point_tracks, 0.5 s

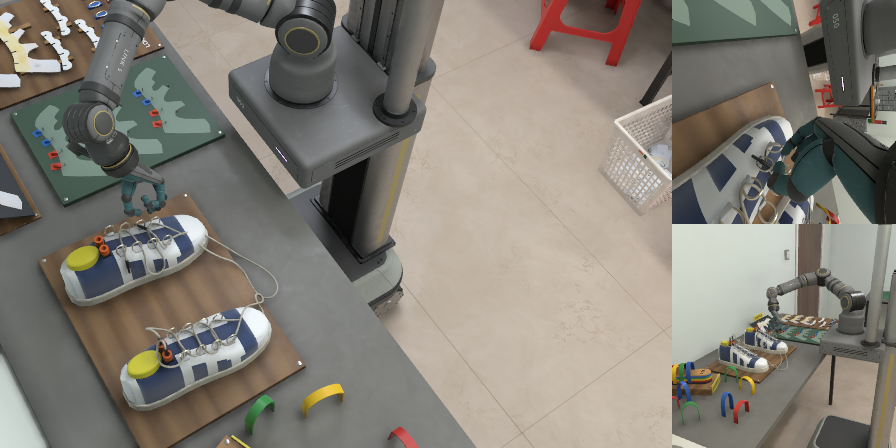R -343 -14 1399, -9 92 38, 73 -20 65, 4, tips 14 27 91, 15 52 92, 5 36 62. Base. Camera 2103, 9 -55 -83
0: (143.3, 151.2, 1.354)
1: (137.6, 216.5, 1.391)
2: (149.7, 213.9, 1.407)
3: (0.014, 0.027, 0.091)
4: (0.015, 0.052, 0.092)
5: (0.005, 0.036, 0.062)
base: (0.000, 0.000, 0.000)

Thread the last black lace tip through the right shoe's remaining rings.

0: (131.5, 150.3, 1.387)
1: (133.0, 217.4, 1.406)
2: (144.9, 214.9, 1.422)
5: (0.005, 0.037, 0.062)
